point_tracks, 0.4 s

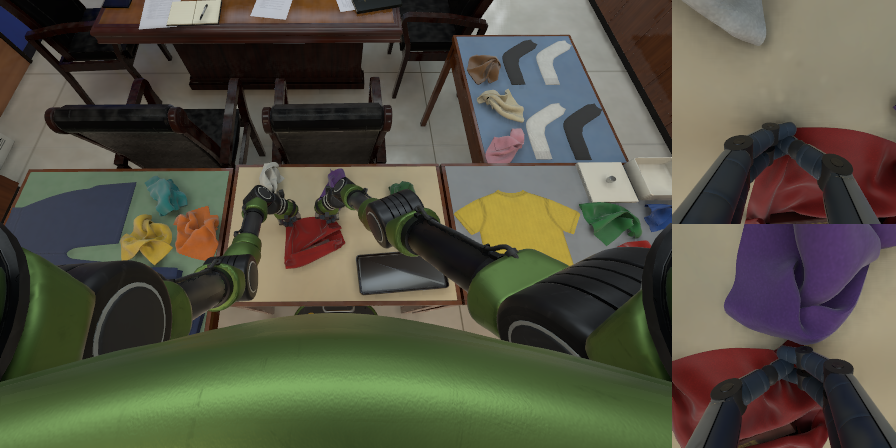R -33 -21 1095, 0 36 93, 100 -5 2, 0, tips 0 1 139, 12 1 143, -12 1 143. L -182 -9 1090, 0 36 93, 98 -18 7, 0, tips 0 -2 142, 12 4 144, -12 1 145. Base. Head 0 69. Camera 1808, 0 -36 -93
0: (325.7, 205.3, 0.983)
1: (324.3, 218.0, 1.095)
2: (329.2, 217.8, 1.095)
3: (0.000, 0.001, 0.139)
4: (0.012, 0.001, 0.143)
5: (-0.012, 0.001, 0.143)
10: (284.5, 208.5, 0.978)
11: (292.1, 220.4, 1.090)
12: (287.1, 221.3, 1.089)
13: (0.000, -0.002, 0.142)
14: (0.012, 0.004, 0.144)
15: (-0.012, 0.001, 0.145)
base: (0.000, 0.000, 0.000)
head: (0.000, 1.198)

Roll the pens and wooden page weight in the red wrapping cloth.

0: (325.6, 205.1, 0.974)
1: (324.2, 218.0, 1.085)
2: (329.2, 217.7, 1.086)
3: (0.000, 0.018, 0.128)
4: (0.012, -0.014, 0.134)
5: (-0.012, -0.015, 0.134)
10: (284.0, 208.0, 0.970)
11: (291.7, 220.1, 1.082)
12: (286.6, 221.0, 1.081)
13: (0.000, -0.025, 0.126)
14: (0.012, 0.023, 0.132)
15: (-0.012, 0.022, 0.132)
